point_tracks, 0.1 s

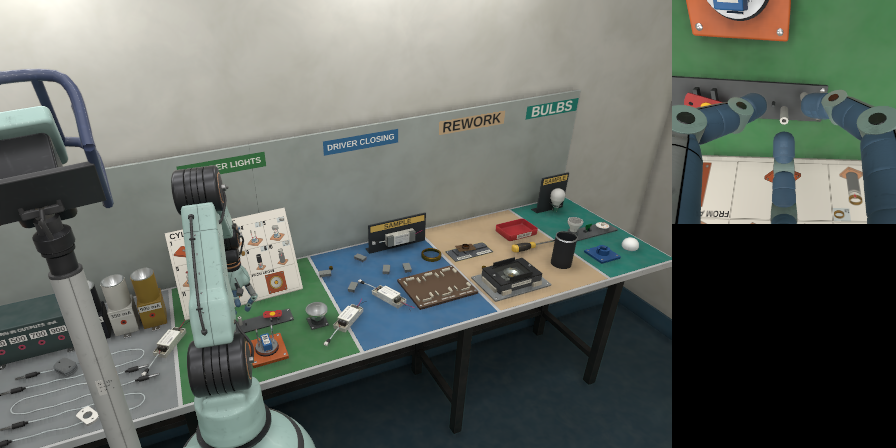R -299 258 1524, 7 88 47, -99 0 14, 30, tips 0 -24 146, 20 12 146, -19 11 146. Base. Camera 1082, -5 -87 -49
0: (232.0, 274.0, 1.468)
1: (246.3, 306.3, 1.521)
2: (230.8, 305.9, 1.528)
3: (0.000, -0.024, 0.146)
4: (0.020, 0.012, 0.146)
5: (-0.019, 0.011, 0.146)
base: (0.000, 0.000, 0.000)

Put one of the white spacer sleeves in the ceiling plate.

0: (225.6, 279.1, 1.495)
1: (238.9, 310.3, 1.550)
2: (225.0, 310.0, 1.556)
3: (0.000, -0.022, 0.146)
4: (0.018, 0.011, 0.146)
5: (-0.018, 0.010, 0.146)
